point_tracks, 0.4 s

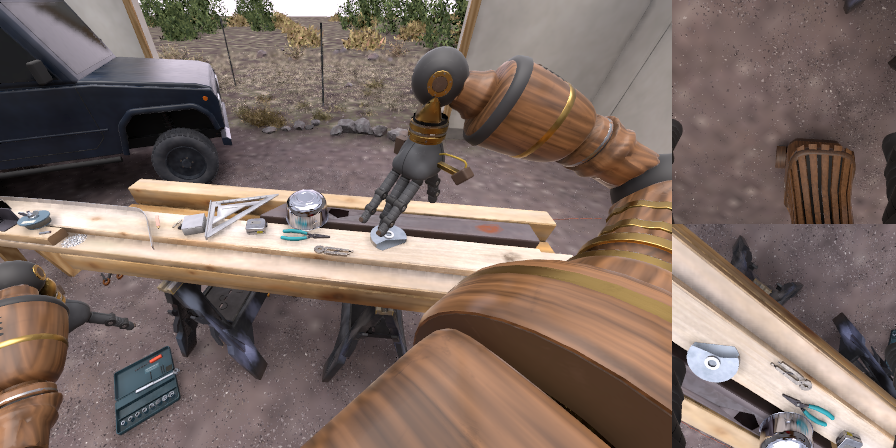R 148 -30 526, 0 76 65, -80 39 -46, 126, tips 0 -76 145, 23 103 129, 0 74 147, -23 103 129. L -578 282 622, 0 76 65, 80 -39 46, 126, tips 0 76 145, 23 -101 130, 0 -74 147, -23 -101 130. Camera 1561, 0 -76 -65
0: (421.3, 151.8, 0.448)
1: (431.7, 195.6, 0.559)
2: (382.4, 222.0, 0.493)
3: (0.000, -0.076, 0.145)
4: (0.023, 0.103, 0.129)
5: (0.000, 0.074, 0.147)
6: (-0.023, 0.103, 0.129)
10: (56.1, 314.6, 0.544)
11: (126.7, 324.5, 0.655)
12: (50.9, 361.2, 0.588)
13: (0.000, 0.076, 0.145)
14: (0.023, -0.101, 0.130)
15: (0.000, -0.074, 0.147)
16: (-0.023, -0.101, 0.130)

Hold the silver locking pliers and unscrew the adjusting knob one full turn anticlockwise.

0: (420.5, 152.6, 0.450)
1: (430.5, 196.0, 0.562)
2: (381.9, 222.5, 0.494)
3: (0.000, -0.071, 0.145)
5: (0.000, 0.069, 0.147)
10: (56.8, 314.7, 0.543)
11: (127.3, 324.4, 0.654)
12: (51.5, 359.6, 0.590)
13: (0.000, 0.071, 0.145)
14: (0.023, -0.103, 0.129)
15: (0.000, -0.069, 0.147)
16: (-0.023, -0.103, 0.129)
